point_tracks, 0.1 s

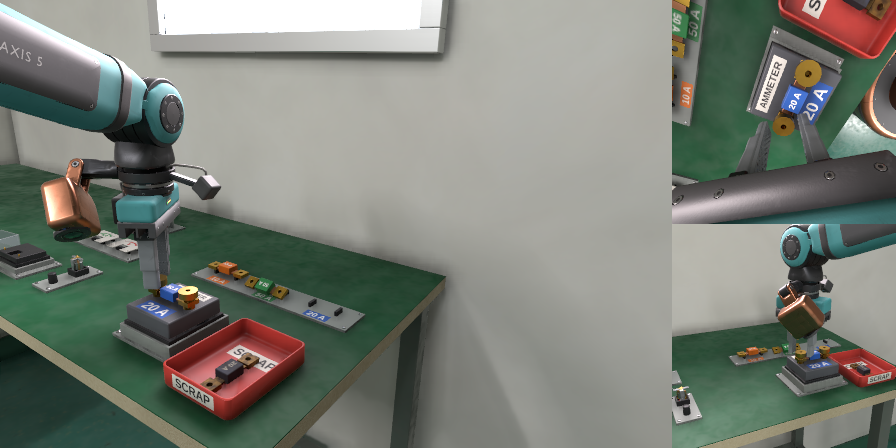R -254 70 638, -4 95 31, 5 31 -95, 34. Camera 359, 4 -95 -31
0: (148.3, 190.3, 0.600)
1: (162.1, 264.7, 0.663)
2: (149.6, 280.7, 0.612)

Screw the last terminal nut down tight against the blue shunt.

0: (149.1, 190.3, 0.601)
1: (158.5, 264.9, 0.663)
2: (153.8, 280.5, 0.613)
